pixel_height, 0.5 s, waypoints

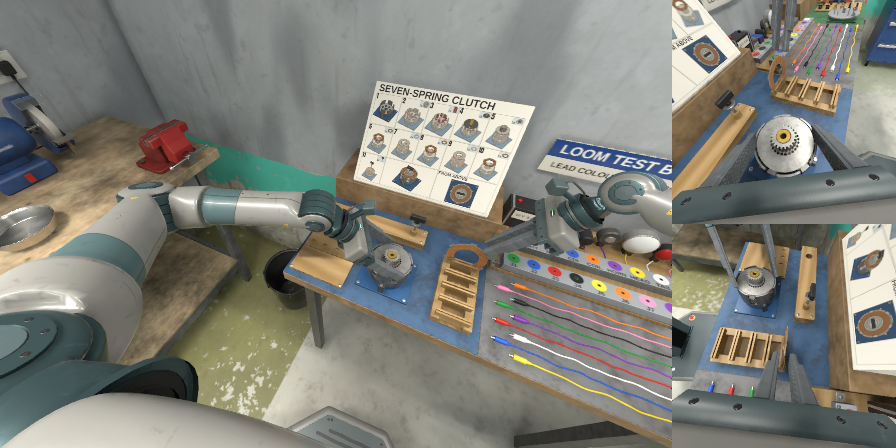R 382 515 394, -45 86 22, 43 0 90, 18. L 144 555 394, 71 70 6, 8 0 -100, 100. Base. Camera 633, 0 74 68, 100 0 0

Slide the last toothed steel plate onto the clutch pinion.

R491246118 L392255082500500501492 B500500500
